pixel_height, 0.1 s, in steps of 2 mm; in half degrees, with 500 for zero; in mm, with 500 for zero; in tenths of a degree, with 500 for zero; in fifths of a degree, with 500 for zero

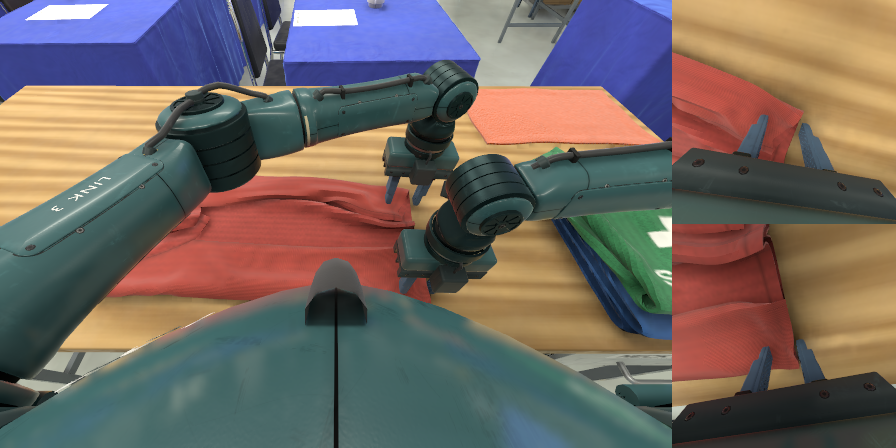R 130 401 172, -7 100 -1, 100 7 1, 35. L 131 396 353, -8 100 -1, 100 8 -1, 44. Base. Head 0 54. Camera 1216, 0 81 59, 100 0 0

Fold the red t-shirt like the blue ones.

R416285406500500500488 B500500500 E500500
